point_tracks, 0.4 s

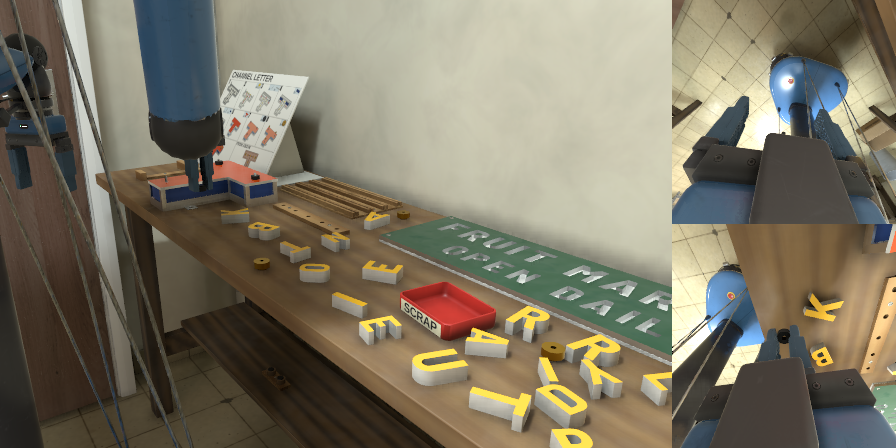R -264 -79 1111, 1 95 31, 81 -19 56, 17. L -531 -74 1040, 1 95 32, 95 9 -30, 92. Base. Camera 360, -1 -95 -32
0: (194.2, 120.9, 1.074)
1: (190.6, 184.2, 1.100)
2: (208.6, 181.3, 1.121)
10: (33.0, 116.2, 1.002)
11: (69.8, 184.3, 1.023)
12: (20.9, 180.3, 1.057)
base: (0.000, 0.000, 0.000)

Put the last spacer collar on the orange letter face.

0: (171.1, 107.6, 1.160)
1: (172.0, 166.0, 1.192)
2: (181.4, 164.6, 1.203)
10: (33.0, 116.2, 1.002)
11: (69.8, 184.3, 1.024)
12: (20.9, 180.4, 1.057)
